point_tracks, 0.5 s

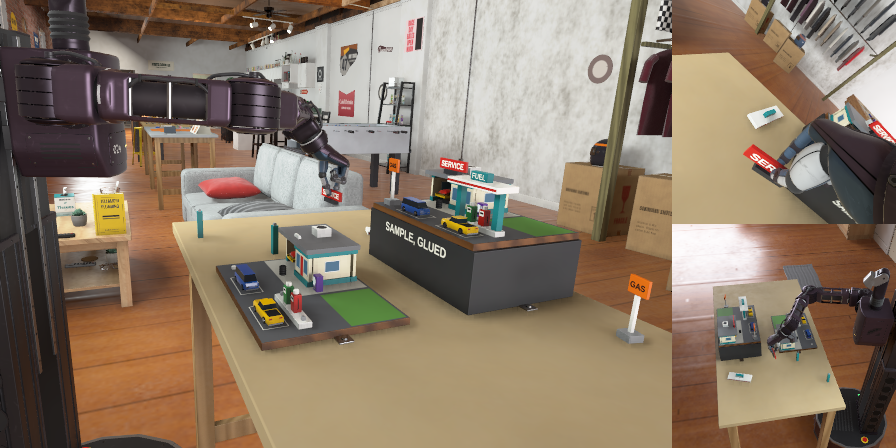R -8 -77 1136, -3 97 25, 91 -8 40, 0, tips 12 31 104, 14 44 105, 6 37 55, -8 34 50, -18 33 45. Base. Camera 1187, 3 -97 -25
0: (332.8, 138.8, 1.106)
1: (327.6, 190.5, 1.132)
2: (335.4, 190.0, 1.140)
3: (0.012, 0.031, 0.104)
4: (0.014, 0.044, 0.105)
5: (0.006, 0.037, 0.055)
6: (-0.008, 0.034, 0.050)
7: (-0.018, 0.033, 0.045)
base: (0.000, 0.000, 0.000)

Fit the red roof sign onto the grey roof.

0: (314.6, 134.9, 0.962)
1: (308.7, 194.1, 0.988)
2: (317.7, 193.7, 0.996)
3: (0.014, 0.039, 0.101)
4: (0.015, 0.036, 0.102)
5: (0.006, 0.038, 0.054)
6: (-0.008, 0.034, 0.049)
7: (-0.018, 0.035, 0.043)
